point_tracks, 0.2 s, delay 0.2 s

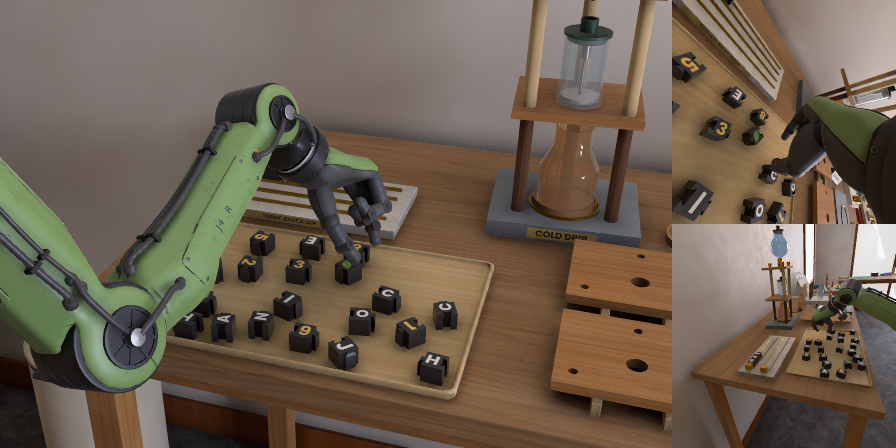R 33 24 1040, 37 89 25, 51 -42 75, 20, tips 15 22 124, 16 72 125, 6 43 74, -10 40 66. Base. Camera 596, 0 -87 -49
0: (324.6, 150.7, 1.010)
1: (354.0, 250.3, 1.025)
2: (370.5, 235.5, 1.055)
3: (0.015, 0.022, 0.124)
4: (0.016, 0.072, 0.125)
5: (0.006, 0.043, 0.074)
6: (-0.010, 0.040, 0.066)
base: (0.000, 0.000, 0.000)

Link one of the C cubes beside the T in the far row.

0: (338.8, 184.3, 0.988)
1: (372.3, 285.5, 0.997)
2: (389.6, 269.5, 1.027)
5: (0.006, 0.044, 0.074)
6: (-0.010, 0.040, 0.065)
